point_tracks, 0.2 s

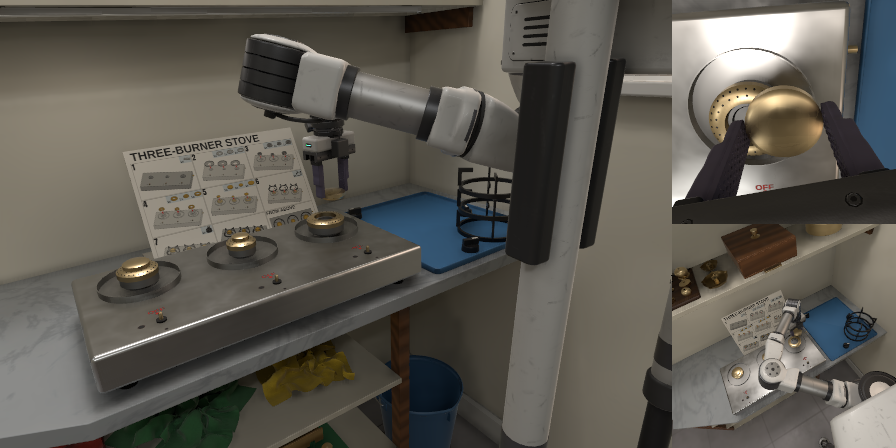R -9 -78 1026, 6 93 35, 74 -28 61, 57. Base. Camera 1269, -6 -94 -35
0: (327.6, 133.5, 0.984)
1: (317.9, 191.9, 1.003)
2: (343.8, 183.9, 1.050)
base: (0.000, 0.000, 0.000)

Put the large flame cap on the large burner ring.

0: (321.0, 139.5, 0.956)
1: (311.3, 198.4, 0.980)
2: (337.7, 192.1, 1.014)
